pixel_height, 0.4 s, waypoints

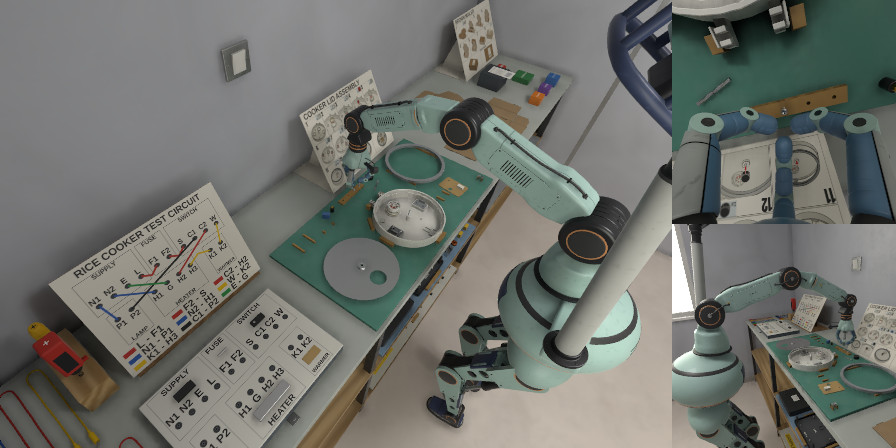R 99 909 1021, 1 100 -1, -99 1 -12, 16, tips 0 -16 132, 14 8 133, -14 8 132. Base. Camera 967, 3 74 67, 100 -4 0

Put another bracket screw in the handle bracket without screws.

R353190020502500501501t500500500i501499500m500500500 B500500500
